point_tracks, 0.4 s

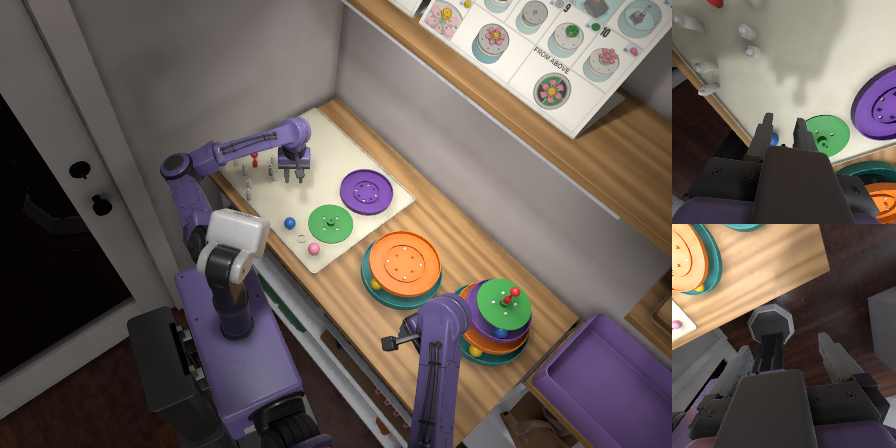R 171 274 1031, -8 53 85, 43 79 -45, 94. L -132 -146 1552, -8 53 85, 100 0 9, 31. Base. Camera 1367, 8 -53 -84
0: (430.9, 334.6, 0.929)
1: (403.3, 329.8, 1.056)
2: (430.6, 379.2, 1.005)
10: (293.2, 151.9, 1.450)
11: (301.2, 176.8, 1.554)
12: (284.8, 176.6, 1.549)
base: (0.000, 0.000, 0.000)

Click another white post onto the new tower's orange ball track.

0: (430.8, 334.4, 0.929)
1: (403.3, 329.7, 1.056)
2: (430.6, 379.1, 1.005)
10: (274.1, 138.9, 1.501)
11: (282.6, 162.3, 1.609)
12: (267.1, 165.2, 1.597)
